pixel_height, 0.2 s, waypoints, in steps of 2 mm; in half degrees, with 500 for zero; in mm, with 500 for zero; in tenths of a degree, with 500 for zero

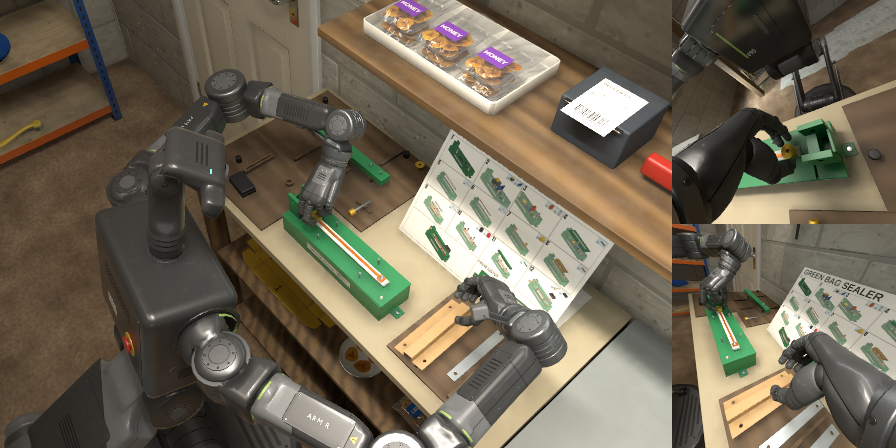R 237 1049 655, -46 86 23, 17 -17 97, 35, tips 15 22 124, 21 72 125, 4 72 125, -12 73 122, -28 74 109. L -49 1107 943, 1 100 3, 54 -3 84, 26, tips 14 -26 124, 24 -68 125, 7 -66 124, -10 -43 57, -22 -41 52. Base. Camera 2000, 0 77 63, 100 0 0

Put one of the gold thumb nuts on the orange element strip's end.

R460306475500500500501t500500500i500500500m500500500r500499500 L315211447500439499506t501503501i500499500m500497501r500502507l501502506 B500499500
